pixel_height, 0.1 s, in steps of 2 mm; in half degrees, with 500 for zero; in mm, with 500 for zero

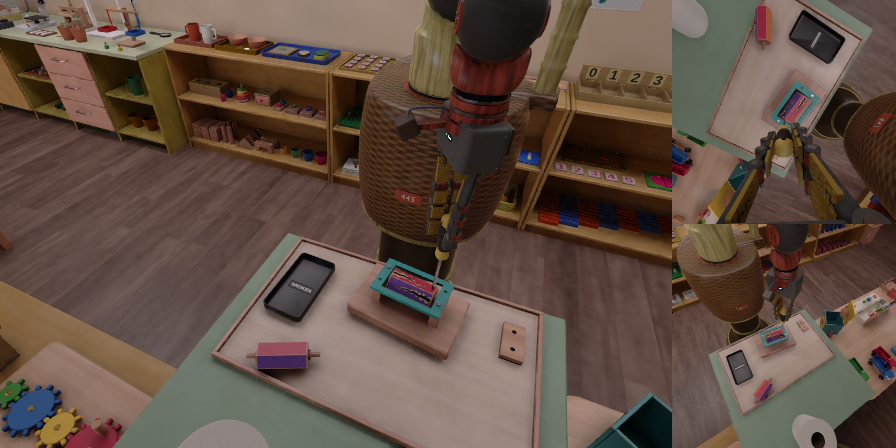R 161 361 408, 0 100 0, -10 0 99, 24. Camera 1312, 0 65 76, 100 0 0

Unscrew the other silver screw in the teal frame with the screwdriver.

R441224476500558501491
